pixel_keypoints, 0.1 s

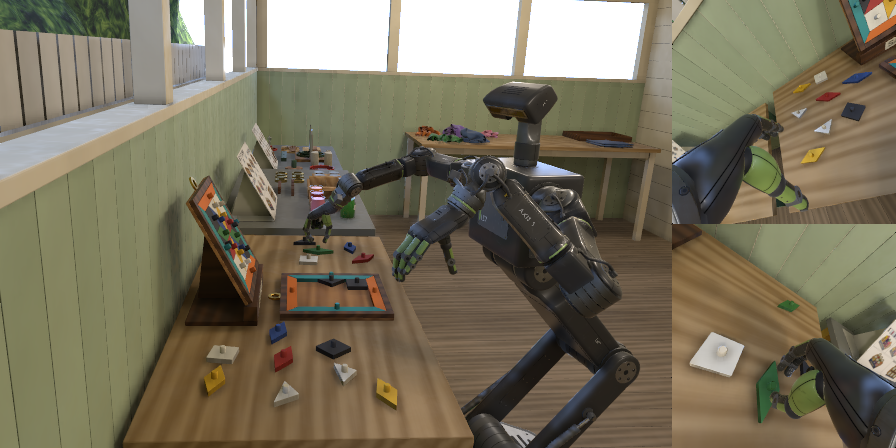R -62 51 2074, -3 96 28, -97 -9 22, 32, tips 15 24 124, 23 70 125, 6 70 125, -10 40 66, -21 39 60. L 177 92 1190, -3 96 27, 97 -4 25, 96, tips 15 12 123, 21 -106 124, 4 -106 125, -13 -107 122, -28 -104 102. Base. Camera 666, 3 -96 -27

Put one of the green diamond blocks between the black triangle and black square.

R482471500487523500476521499t500504500i500496500m500495500l500500500 L592481500615565500560570500 B500500500
